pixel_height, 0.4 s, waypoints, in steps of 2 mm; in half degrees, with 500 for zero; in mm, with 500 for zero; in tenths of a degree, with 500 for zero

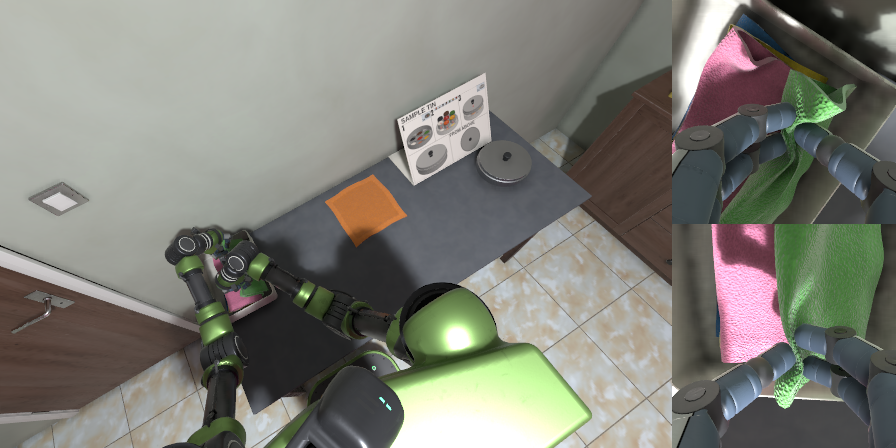R -455 1080 326, -14 99 5, 84 9 54, 1, tips 0 -1 143, 12 15 146, -12 18 145. L -531 1079 471, -6 98 16, 61 -9 79, 1, tips 0 15 144, 12 -1 145, -12 -4 146. Base. Camera 1980, -9 89 46, 99 10 0

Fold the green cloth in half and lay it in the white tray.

R232293437503501496499t500514491i500485494m500490497 L218255438500501501499t500484493i500511494m500514493 B500500500
